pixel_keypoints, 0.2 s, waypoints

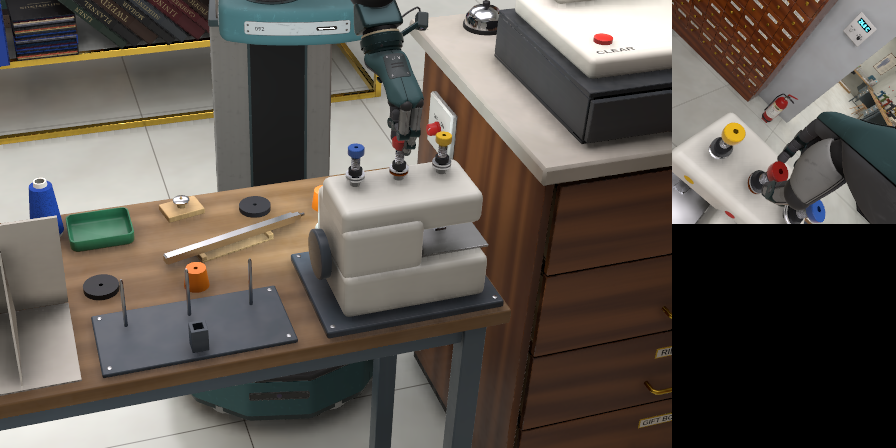R 100 -129 1666, -2 83 56, 33 54 -78, 16, tips 16 25 125, 16 69 126, 6 44 74. Camera 1090, 2 -83 -56

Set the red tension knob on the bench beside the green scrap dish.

R568268500561369496566378504t500509498i500492498m500500500
